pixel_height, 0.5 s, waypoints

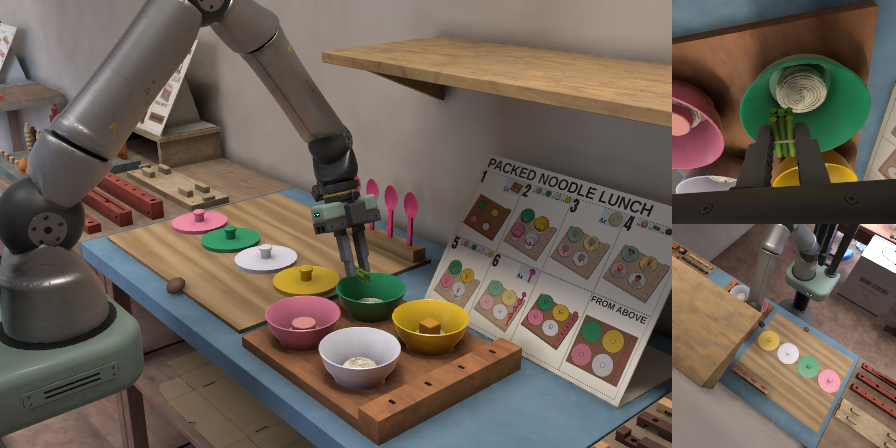R 28 545 1201, 20 93 -31, 84 1 55, 17. Base. Camera 650, -1 36 93, 100 2 0

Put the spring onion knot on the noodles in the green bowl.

R369279080500490499496 B500500500
